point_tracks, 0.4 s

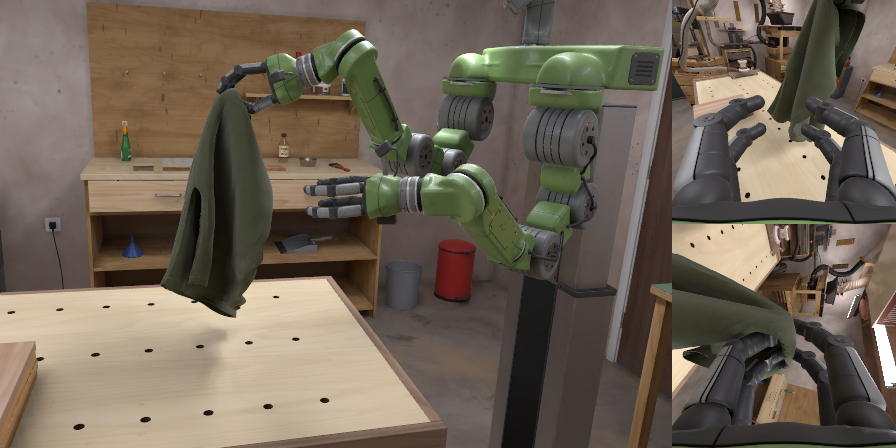R -206 -249 1174, -94 25 22, -29 -94 -19, 0, tips 18 -2 146, 18 14 149, -18 12 148, -18 -5 146. L -29 -47 1047, -94 1 33, 32 -22 92, 44, tips 18 30 147, 18 -30 146, -18 -30 146, -18 30 146. Base. Camera 1478, 5 -97 -25
0: (286.3, 76.7, 1.147)
1: (231.1, 100.3, 1.176)
2: (227.7, 90.1, 1.172)
3: (0.018, -0.002, 0.146)
4: (0.018, 0.014, 0.149)
5: (-0.018, 0.012, 0.148)
6: (-0.018, -0.005, 0.146)
10: (385.0, 194.3, 1.007)
11: (324.4, 192.7, 1.076)
12: (311.5, 199.3, 1.017)
13: (0.018, 0.030, 0.147)
14: (0.018, -0.030, 0.146)
15: (-0.018, -0.030, 0.146)
16: (-0.018, 0.030, 0.146)
base: (0.000, 0.000, 0.000)

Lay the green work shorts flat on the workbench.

0: (286.4, 76.4, 1.147)
1: (231.2, 100.0, 1.175)
2: (227.8, 89.8, 1.172)
3: (0.018, 0.031, 0.122)
4: (0.018, -0.038, 0.108)
5: (-0.018, -0.039, 0.108)
6: (-0.018, 0.039, 0.109)
10: (364.7, 195.6, 1.047)
11: (306.3, 189.2, 1.112)
12: (293.7, 195.6, 1.053)
14: (0.018, -0.030, 0.147)
15: (-0.018, -0.030, 0.147)
16: (-0.018, 0.030, 0.147)
